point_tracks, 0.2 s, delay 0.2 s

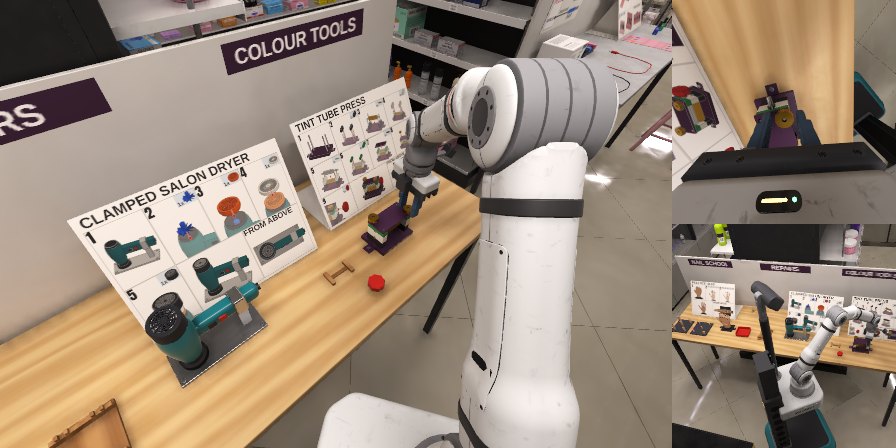R 187 -44 818, 1 68 74, 53 62 -58, 35. Base. Camera 669, 0 -68 -74
0: (415.9, 168.8, 0.729)
1: (400.6, 199.9, 0.834)
2: (414.7, 212.6, 0.802)
base: (0.000, 0.000, 0.000)

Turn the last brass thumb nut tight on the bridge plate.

0: (415.8, 168.9, 0.729)
1: (404.1, 201.7, 0.829)
2: (410.8, 211.0, 0.806)
